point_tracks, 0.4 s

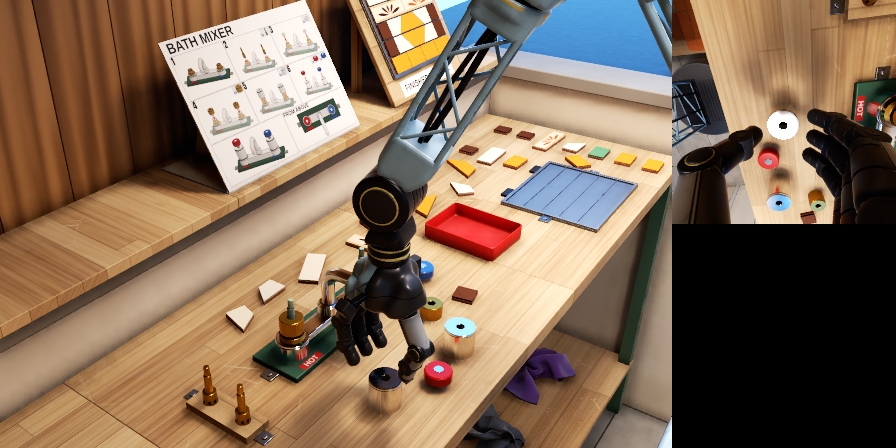R 75 200 1123, 1 87 49, -69 -35 63, 59, tips 0 -41 176, 30 39 178, 0 41 178, -30 39 178. Camera 820, -2 -87 -49
0: (386.6, 289.8, 1.064)
1: (404.2, 367.4, 1.098)
2: (366.2, 343.3, 1.148)
3: (0.000, -0.041, 0.176)
4: (0.030, 0.039, 0.178)
5: (0.000, 0.041, 0.178)
6: (-0.030, 0.039, 0.178)

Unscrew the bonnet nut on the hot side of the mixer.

0: (361.9, 257.1, 1.068)
1: (360.1, 338.8, 1.096)
2: (362.5, 310.5, 1.158)
3: (0.000, -0.038, 0.176)
4: (0.030, 0.036, 0.178)
5: (0.000, 0.037, 0.178)
6: (-0.030, 0.035, 0.178)
